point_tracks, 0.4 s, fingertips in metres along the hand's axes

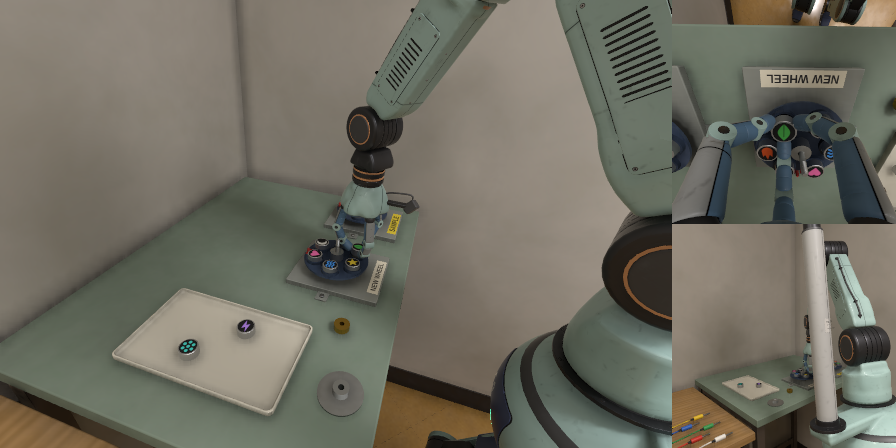R 48 48 703, -7 86 51, -72 31 -62, 24, tips 0 -20 146, 17 10 146, -18 10 146. Base. Camera 456, 7 -86 -51
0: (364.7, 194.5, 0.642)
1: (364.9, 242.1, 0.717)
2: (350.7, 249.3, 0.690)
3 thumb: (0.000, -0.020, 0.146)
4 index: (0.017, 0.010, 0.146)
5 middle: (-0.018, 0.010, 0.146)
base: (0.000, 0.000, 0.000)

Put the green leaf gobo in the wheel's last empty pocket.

0: (364.4, 196.8, 0.644)
1: (362.3, 245.2, 0.715)
2: (352.9, 250.0, 0.697)
3 thumb: (0.000, -0.009, 0.142)
4 index: (0.004, 0.001, 0.139)
5 middle: (-0.004, 0.003, 0.139)
